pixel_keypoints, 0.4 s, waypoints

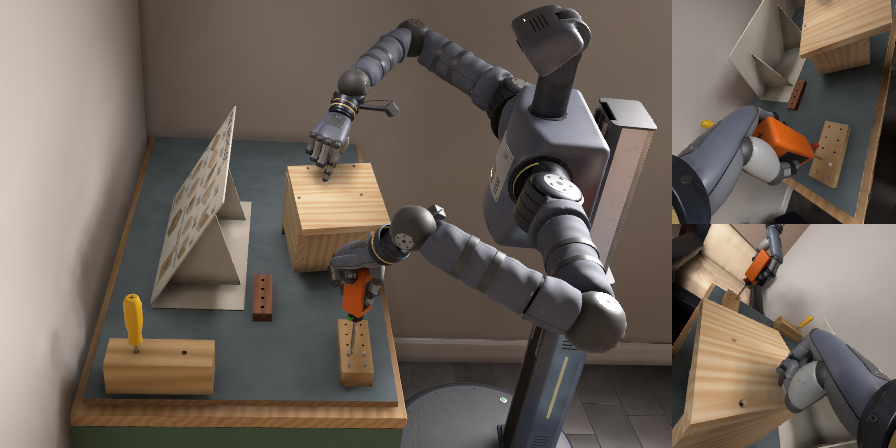R -21 -107 1753, -27 92 28, -23 22 -95, 0, tips 21 44 80, 17 51 125, 7 43 74, -10 40 66, -22 39 59. L 36 121 1427, -8 83 55, 77 40 -50, 36, tips 16 -20 124, 24 -71 125, 7 -71 125, -10 -43 56, -22 -42 51. Base. Camera 1093, 8 -83 -55

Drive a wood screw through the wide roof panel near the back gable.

R502354503489430504487433504t500501500i497499499m500500500r500500500l500500500 L526500490529592493511576488t503466489i498517495m499517494r500500500l501501501
